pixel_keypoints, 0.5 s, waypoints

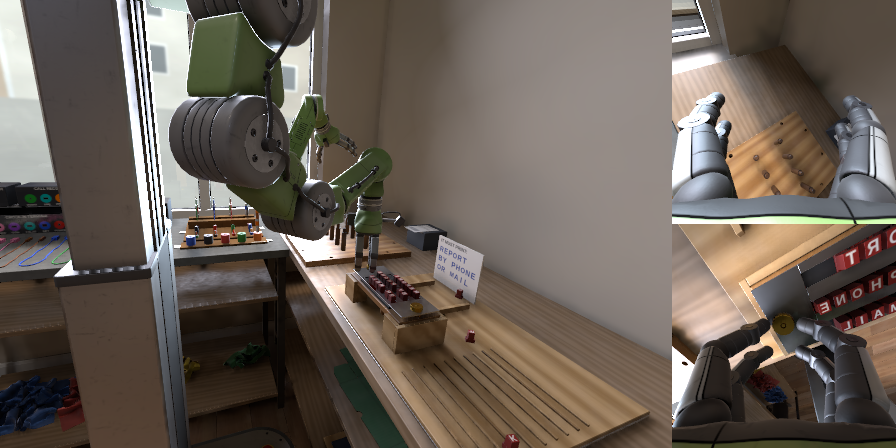R 76 104 826, -5 96 27, -7 27 -96, 29, tips 18 -22 147, 18 22 147, -18 22 147, -18 -22 146. L 3 -281 1252, 32 42 85, 95 -13 -30, 126, tips 18 74 147, 18 -74 147, -18 -74 147, -18 74 147. Base. Camera 425, 5 -96 -27

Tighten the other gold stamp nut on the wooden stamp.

R532494487524556480534565496t500500500i500500500m500500500r500500500 L489364500517389500483399500 B500500500
